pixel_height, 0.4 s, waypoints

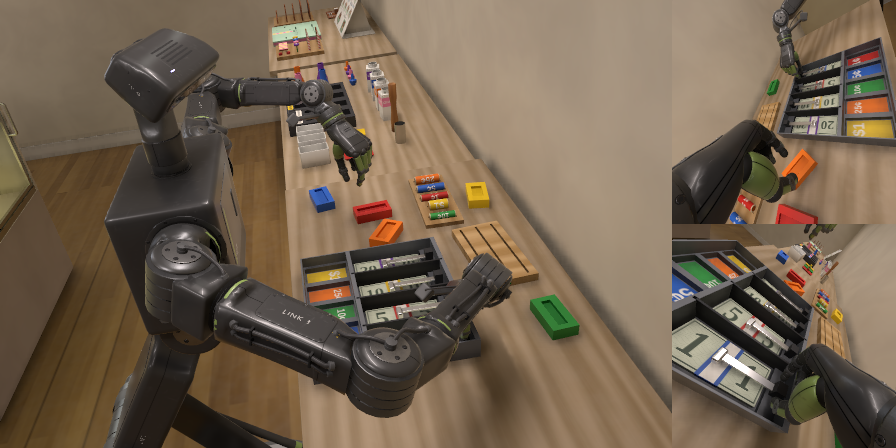R 146 804 857, 0 100 -1, -10 1 100, 15, tips 15 26 125, 15 68 125, 6 44 70, -10 39 64, -22 40 58. L -41 664 1252, 0 100 -1, -71 0 70, 14, tips 15 -26 124, 16 -68 125, 6 -43 74, -10 -41 66, -21 -39 60. Base. Camera 847, -7 53 84, 99 12 0

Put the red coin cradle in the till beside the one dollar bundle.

R459294120500500500501t500500500i499500500m500500503r500501502l501499502 L352178182500500500501t500500500i500500500m500499500l500500500 B500500500
